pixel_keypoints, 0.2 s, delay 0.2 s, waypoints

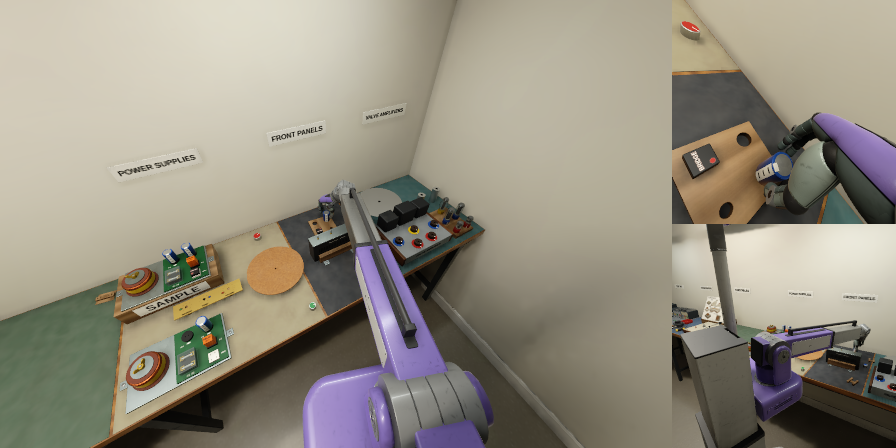R -50 -55 1137, 0 70 72, -73 -49 48, 46, tips 15 17 122, 24 78 123, 6 78 123, -9 31 78, -18 32 70. Base. Camera 836, 0 -70 -72

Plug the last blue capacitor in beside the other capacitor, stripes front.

R488455501493486504486479498t500502500i500496500m500497500r500500499l500500500 B501500500
